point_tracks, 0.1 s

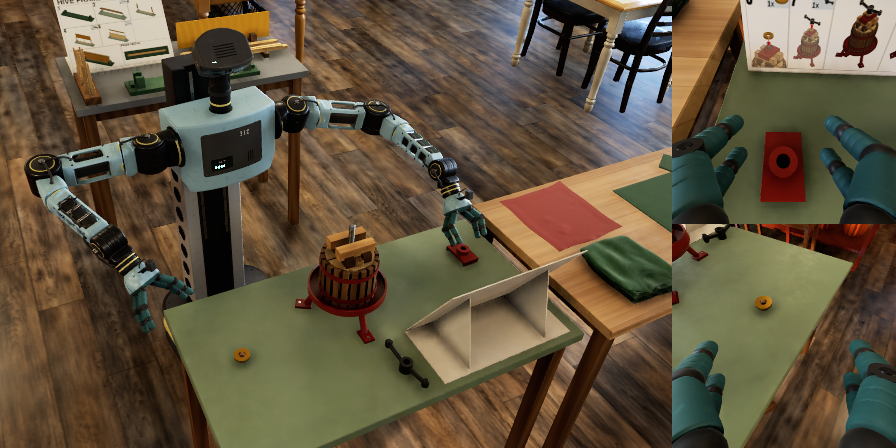R -418 214 1597, 62 77 13, -50 52 -69, 112, tips 19 -70 129, 19 70 129, -19 70 129, -19 -70 129. L 400 38 1942, 33 94 -12, -88 25 -41, 77, tips 19 47 131, 19 -47 131, -19 -46 131, -19 46 131. Base. Camera 2046, 5 -78 -62
0: (135.2, 272.1, 1.582)
1: (184.6, 293.2, 1.642)
2: (148.4, 325.4, 1.551)
3: (0.019, -0.070, 0.129)
4: (0.019, 0.070, 0.129)
5: (-0.019, 0.070, 0.129)
6: (-0.019, -0.070, 0.129)
10: (453.1, 198.8, 1.957)
11: (454.3, 239.9, 1.922)
12: (479.6, 231.5, 1.962)
13: (0.019, 0.047, 0.131)
14: (0.019, -0.047, 0.131)
15: (-0.019, -0.046, 0.131)
16: (-0.019, 0.046, 0.131)
base: (0.000, 0.000, 0.000)

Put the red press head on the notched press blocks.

0: (135.1, 272.1, 1.582)
1: (184.5, 293.2, 1.642)
2: (148.4, 325.5, 1.551)
4: (0.019, 0.069, 0.129)
5: (-0.019, 0.070, 0.128)
10: (452.9, 198.9, 1.956)
11: (454.0, 240.1, 1.921)
12: (479.5, 231.6, 1.961)
15: (-0.019, -0.047, 0.131)
